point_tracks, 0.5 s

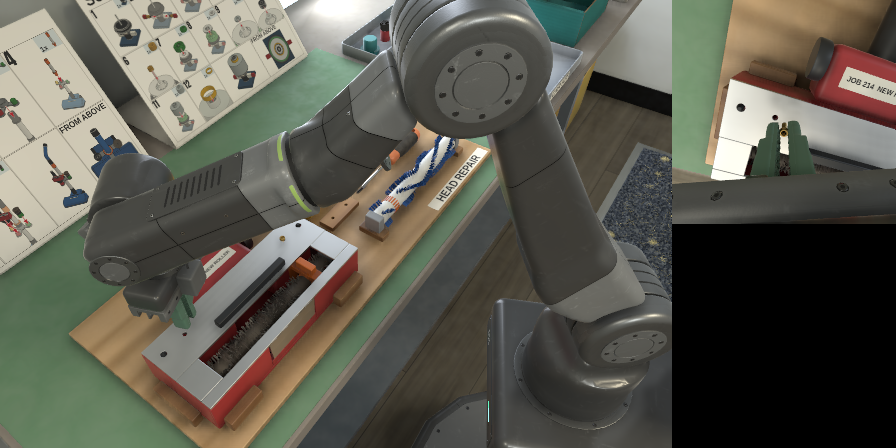R -206 124 742, 3 68 74, 24 -72 65, 8. Base. Camera 1600, -3 -67 -74
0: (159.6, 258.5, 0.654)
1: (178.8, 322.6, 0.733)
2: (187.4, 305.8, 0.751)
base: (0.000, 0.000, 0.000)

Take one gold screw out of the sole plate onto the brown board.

0: (206.4, 213.4, 0.691)
1: (217.0, 273.3, 0.777)
2: (230.8, 269.3, 0.781)
